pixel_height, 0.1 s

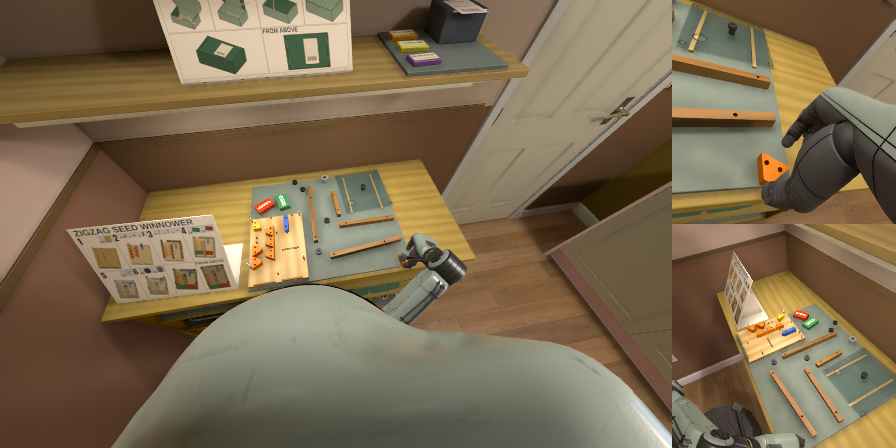R 268 763 359, -16 99 6, 32 0 95, 34, tips 20 20 149, 20 93 150, 8 52 89, -13 48 79. Base. Head -20 57. Camera 830, 0 84 55, 100 0 0

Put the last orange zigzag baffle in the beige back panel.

R406256060500501500499t500502500i500499500m500500500r500500500 B500500500
